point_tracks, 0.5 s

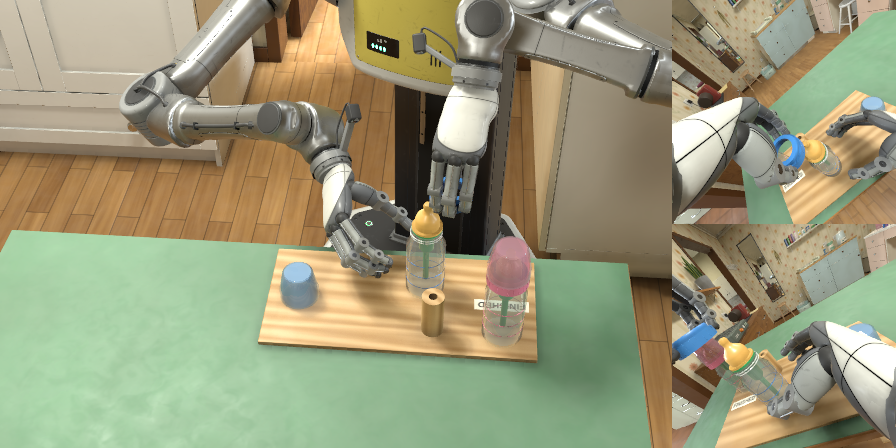R 88 26 1438, 82 57 -5, -47 63 -62, 75, tips 11 5 134, 25 97 135, 6 96 135, -11 97 131. L 156 -47 1337, 4 72 69, 28 -67 68, 49, tips 13 -18 134, 26 -83 136, 7 -85 136, -11 -77 132. Camera 1106, -4 -72 -70
0: (327.7, 195.0, 1.444)
1: (408.1, 220.6, 1.467)
2: (380.4, 261.7, 1.409)
3: (0.011, 0.005, 0.134)
4: (0.025, 0.097, 0.135)
5: (0.006, 0.096, 0.135)
6: (-0.011, 0.097, 0.131)
10: (452.6, 119.3, 1.253)
11: (453.5, 172.4, 1.360)
12: (443.4, 205.3, 1.313)
13: (0.013, -0.018, 0.134)
14: (0.026, -0.083, 0.136)
15: (0.007, -0.085, 0.136)
16: (-0.011, -0.077, 0.132)

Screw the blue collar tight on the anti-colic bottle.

0: (327.8, 194.6, 1.444)
1: (408.2, 220.2, 1.467)
2: (380.3, 261.6, 1.408)
4: (0.025, 0.096, 0.135)
6: (-0.011, 0.096, 0.131)
10: (426.4, 117.4, 1.251)
11: (422.6, 173.6, 1.354)
12: (426.7, 200.4, 1.314)
13: (0.016, -0.055, 0.123)
14: (0.023, -0.061, 0.131)
15: (0.006, -0.070, 0.132)
